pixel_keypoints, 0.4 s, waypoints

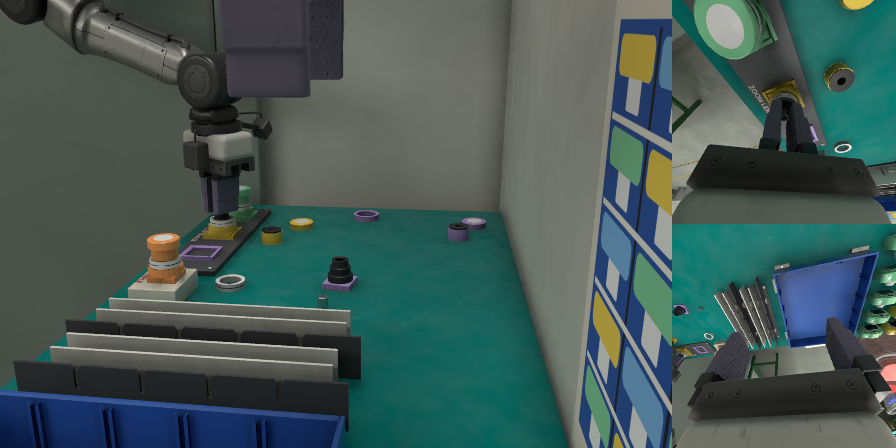R -23 -86 365, 1 96 29, -16 29 -95, 94. L -164 -30 966, 1 96 29, 73 19 -65, 11. Base. Camera 302, -1 -96 -29

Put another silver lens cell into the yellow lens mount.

R448062500 L380344501394472496377465504 B500500500
